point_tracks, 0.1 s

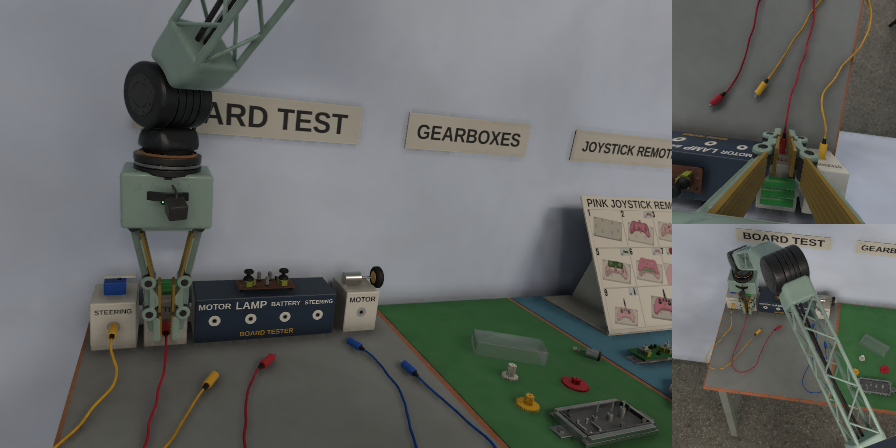R -261 152 730, -11 96 27, -94 -1 -34, 11. Base. Camera 416, 11 -96 -25
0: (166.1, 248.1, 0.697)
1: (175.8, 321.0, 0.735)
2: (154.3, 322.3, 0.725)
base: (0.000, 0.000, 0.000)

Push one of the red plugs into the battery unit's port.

0: (166.1, 247.5, 0.700)
1: (171.7, 319.7, 0.738)
2: (157.7, 320.5, 0.731)
